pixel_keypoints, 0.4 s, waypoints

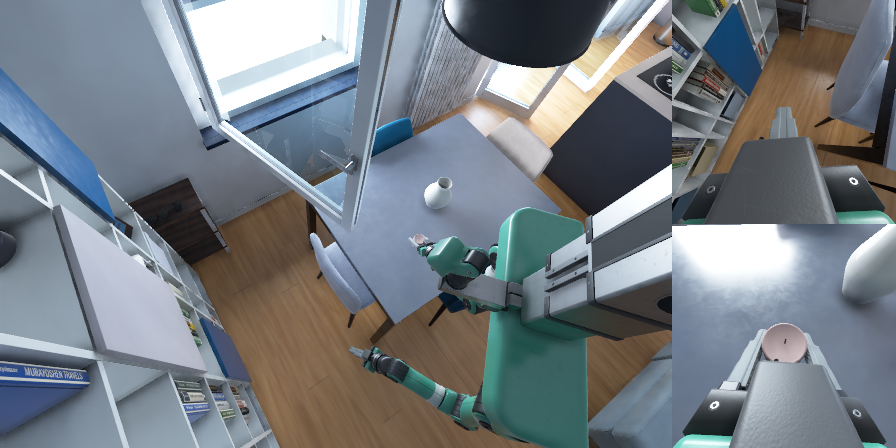R 390 70 1641, -24 -38 89, 96 -23 16, 51. L 67 503 1349, -59 2 81, 53 -75 40, 0. Base. Camera 2310, 4 -45 -89

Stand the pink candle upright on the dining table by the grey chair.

R587543533570530532581526530 L536700500 B500500500
